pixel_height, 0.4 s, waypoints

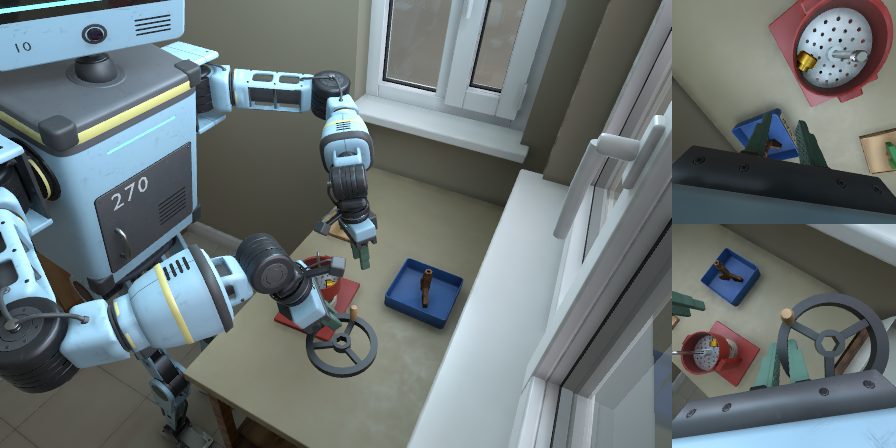R 5 640 494, 50 85 17, 32 0 -95, 13. L 72 713 725, 17 98 -9, -36 14 92, 34. Base. Camera 877, 1 64 77, 100 -2 0

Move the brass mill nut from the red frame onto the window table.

R331318237500500500488 L343258174514571506500 B500500500
